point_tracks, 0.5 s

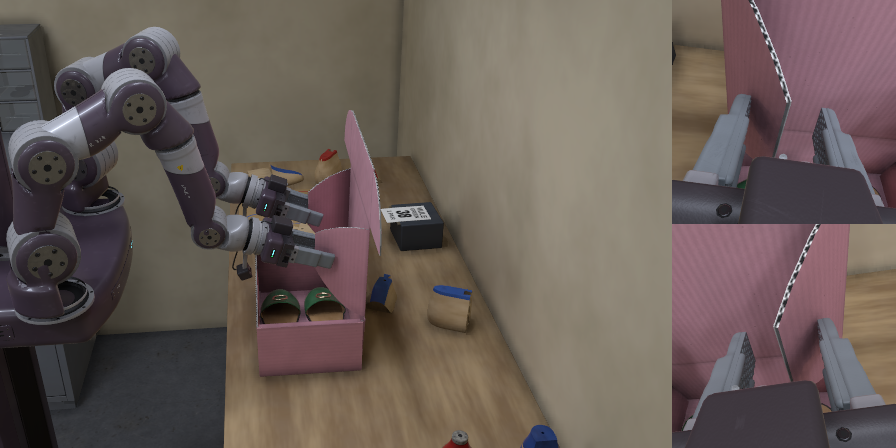R -23 54 1412, 92 22 32, 19 46 -87, 50. L -42 -25 1559, 94 30 18, 2 47 -88, 50. Base. Camera 949, 0 -88 -47
0: (262.7, 237.9, 1.374)
1: (319.9, 242.2, 1.443)
2: (326.3, 260.6, 1.382)
10: (260.3, 193.9, 1.537)
11: (314.9, 219.0, 1.528)
12: (315.0, 203.7, 1.590)
base: (0.000, 0.000, 0.000)

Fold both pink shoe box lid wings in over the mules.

0: (262.8, 238.2, 1.373)
1: (318.2, 237.4, 1.459)
2: (328.4, 266.4, 1.363)
10: (260.0, 193.8, 1.538)
11: (314.7, 223.2, 1.511)
12: (314.9, 199.2, 1.608)
